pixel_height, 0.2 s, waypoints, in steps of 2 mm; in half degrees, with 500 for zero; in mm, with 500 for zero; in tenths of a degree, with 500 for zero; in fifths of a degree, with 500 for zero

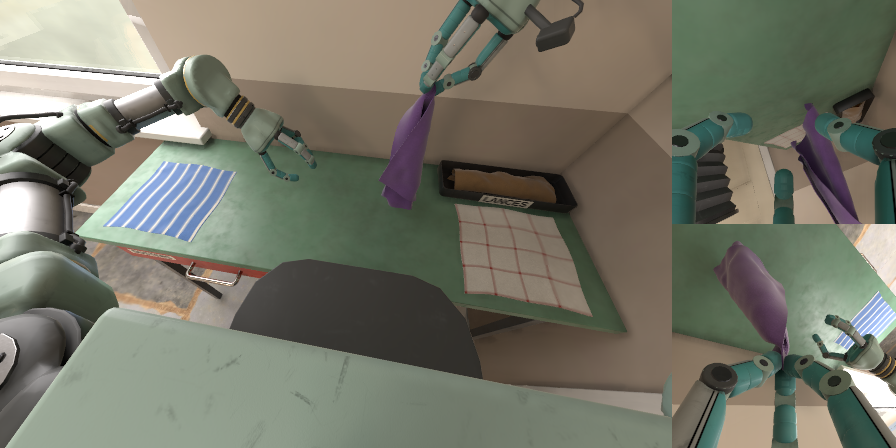R 151 168 381, -41 91 7, -90 -42 12, 0, tips 0 -10 148, 4 4 149, -6 5 148. L -76 365 416, 70 71 -12, 17 0 99, 59, tips 0 37 146, 33 -19 147, -33 -19 147. Base. Head 10 56. Camera 1243, 0 83 56, 100 0 0

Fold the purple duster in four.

R432081537500500500549t500534476i463476459m536478462 L304163440t500500500i500500500m500500500 B500500500
